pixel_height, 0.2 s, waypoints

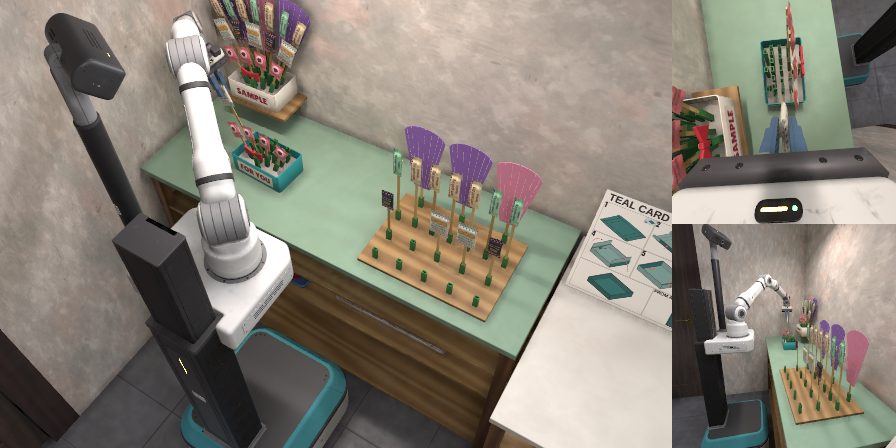R -424 1298 1589, 32 92 -23, -60 1 -80, 12. Base. Camera 1566, -4 78 63, 100 5 0

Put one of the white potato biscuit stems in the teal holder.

R223091266500500500496 B500500500
